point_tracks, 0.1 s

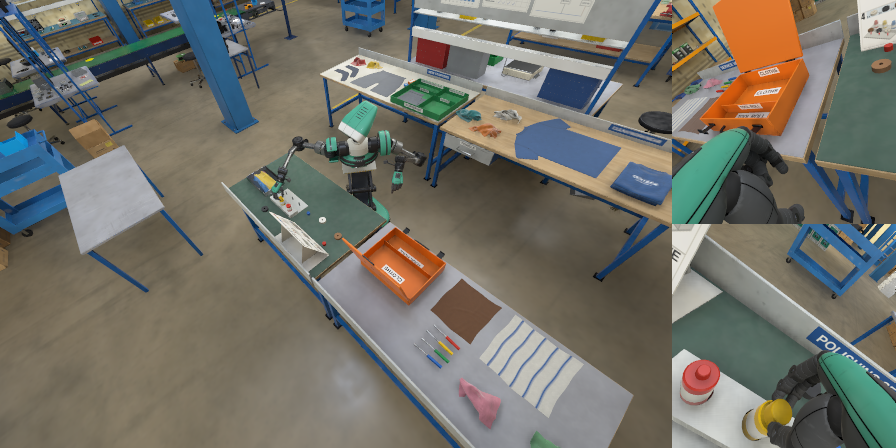R -443 -210 2231, 16 65 74, -75 57 -34, 18, tips 14 28 124, 24 61 125, 5 61 125, -10 43 56, -22 42 51. L 410 -249 2038, -7 68 73, 14 -72 68, 23, tips 15 -21 124, 15 -73 125, 6 -43 74, -10 -40 66, -21 -39 60. Base. Camera 1656, -12 -62 -78
0: (274.7, 185.3, 2.142)
1: (281.4, 195.3, 2.238)
2: (277.5, 197.9, 2.225)
3: (0.014, 0.028, 0.124)
4: (0.024, 0.061, 0.125)
5: (0.005, 0.061, 0.125)
6: (-0.010, 0.043, 0.056)
7: (-0.022, 0.042, 0.051)
10: (395.1, 175.6, 1.950)
11: (391.4, 186.9, 2.053)
12: (391.3, 190.6, 2.024)
13: (0.015, -0.021, 0.124)
14: (0.015, -0.073, 0.125)
15: (0.006, -0.043, 0.074)
16: (-0.010, -0.040, 0.066)
17: (-0.021, -0.039, 0.060)
base: (0.000, 0.000, 0.000)

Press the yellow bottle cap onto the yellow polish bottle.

0: (274.7, 185.5, 2.144)
1: (280.7, 196.0, 2.237)
2: (278.3, 197.6, 2.229)
3: (0.017, 0.054, 0.115)
4: (0.021, 0.046, 0.119)
5: (0.006, 0.049, 0.119)
7: (-0.021, 0.041, 0.051)
10: (395.1, 175.6, 1.950)
11: (391.4, 186.9, 2.053)
12: (391.4, 190.7, 2.024)
13: (0.015, -0.020, 0.124)
16: (-0.010, -0.040, 0.065)
17: (-0.021, -0.039, 0.059)
